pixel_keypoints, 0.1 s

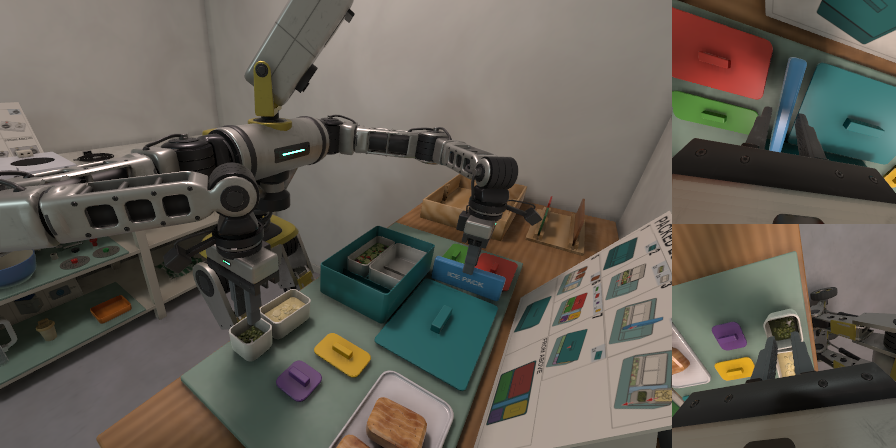R -144 142 502, -4 90 44, -80 -29 53, 20. L 299 89 687, -4 90 44, -55 35 -76, 34. Base. Camera 449, 4 -90 -44

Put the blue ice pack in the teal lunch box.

R404534499419637499403621500 L645490505 B500500500
